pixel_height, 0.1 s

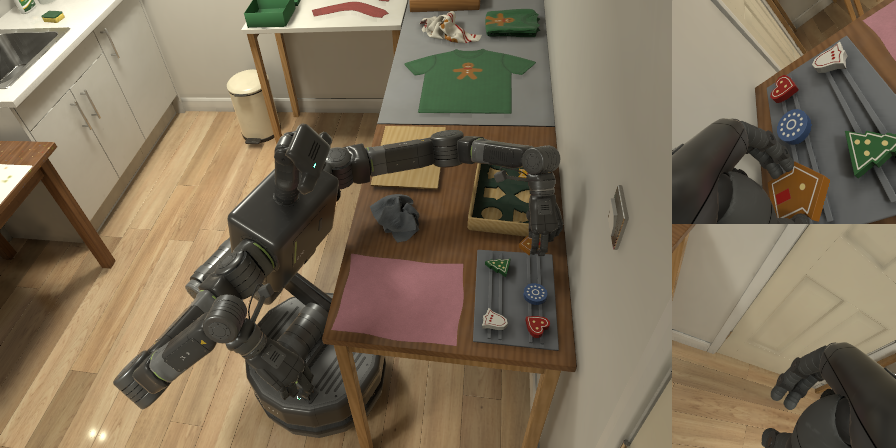R -230 1042 558, 0 100 0, 87 0 -49, 25, tips 15 26 125, 24 67 126, 6 67 125, -10 40 66, -21 39 59. L 370 1147 969, 0 100 0, 3 0 100, 40, tips 15 -18 124, 24 -72 125, 7 -74 126, -10 -41 59, -21 -40 53. Base. Camera 1232, -10 72 69, 99 14 0

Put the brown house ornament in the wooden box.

R294382189500500500501t500501499i500500500m500500501r500500500l500500500 L529235084500469500485t501487498i500505499m499506498r500499499l500499498 B500500500
